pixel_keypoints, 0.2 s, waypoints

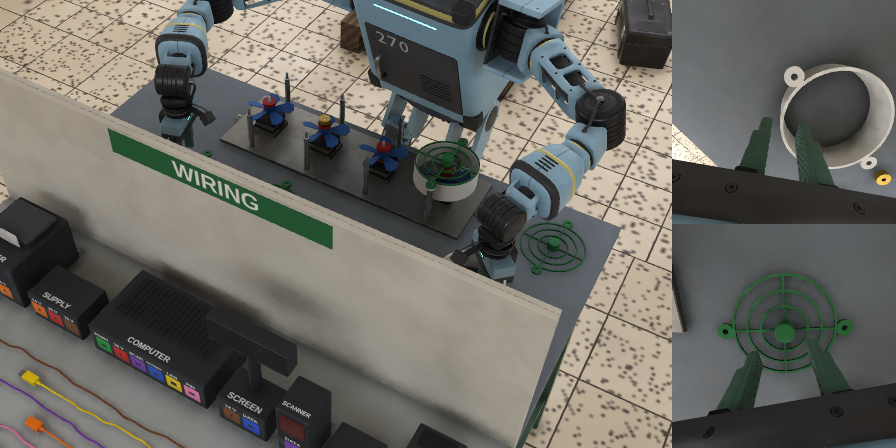R -364 -177 2034, -1 69 73, -26 70 -66, 49. L 307 128 1729, -1 68 73, -23 -71 66, 26. Base. Camera 1445, 1 -69 -73

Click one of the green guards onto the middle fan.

R344336503 L656539504643584504651610504 B500500500
